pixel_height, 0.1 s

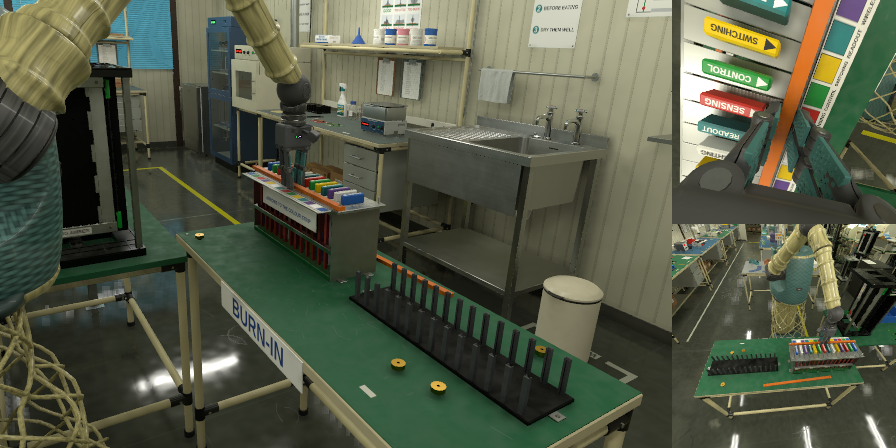R -100 333 1353, 0 100 0, -84 0 -54, 20. Base. Camera 538, 1 32 95, 100 -4 0

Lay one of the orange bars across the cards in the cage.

R293170228500497500500 B500500500
